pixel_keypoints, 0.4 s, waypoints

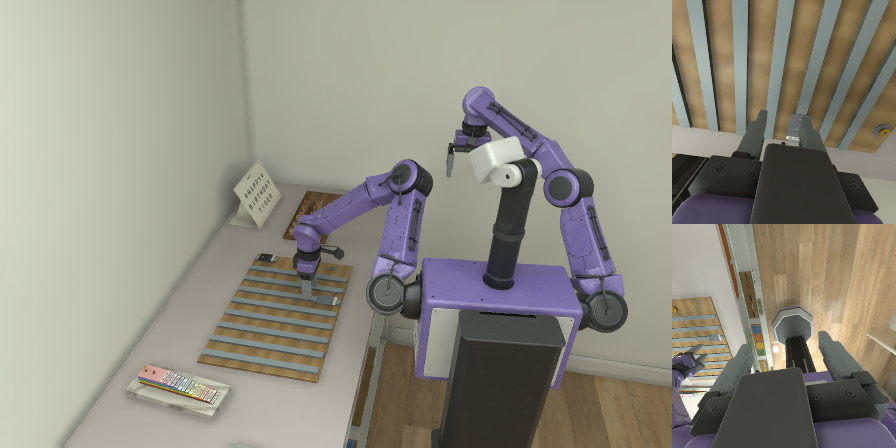R 378 -148 1601, -1 84 54, 100 6 -7, 94. L -79 195 1678, -1 85 53, 22 -52 83, 47. Base. Camera 1998, 1 -84 -54

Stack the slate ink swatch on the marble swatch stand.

R634364500 L484553526487590525482610526 B500500500
